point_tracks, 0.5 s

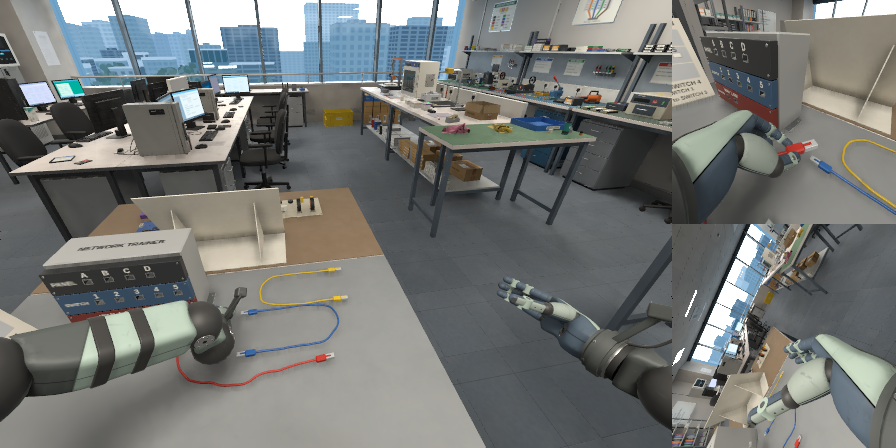R 287 109 474, -84 -41 36, 42 -6 91, 81, tips 13 -10 103, 18 89 104, 3 90 105, -11 90 102. L -258 209 695, 24 18 95, 95 15 -27, 2, tips 13 -30 103, 13 -51 105, 5 -37 53, -8 -36 47. Base. Camera 1516, 0 -85 -52
0: (595.4, 329.4, 0.431)
1: (515.1, 298.5, 0.428)
2: (506.8, 282.0, 0.520)
3: (0.013, -0.010, 0.103)
4: (0.018, 0.089, 0.104)
5: (0.003, 0.090, 0.105)
6: (-0.011, 0.090, 0.102)
10: (191.6, 316.2, 0.581)
11: (231.2, 311.1, 0.692)
12: (223.6, 309.0, 0.698)
13: (0.013, -0.030, 0.103)
14: (0.013, -0.051, 0.105)
15: (0.005, -0.037, 0.053)
16: (-0.008, -0.036, 0.047)
base: (0.000, 0.000, 0.000)

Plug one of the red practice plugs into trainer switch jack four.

0: (595.5, 329.5, 0.431)
1: (515.0, 298.6, 0.428)
2: (506.8, 281.9, 0.519)
10: (145.2, 324.4, 0.535)
11: (183.1, 316.8, 0.653)
12: (174.2, 317.0, 0.652)
13: (0.014, -0.045, 0.097)
14: (0.016, -0.035, 0.099)
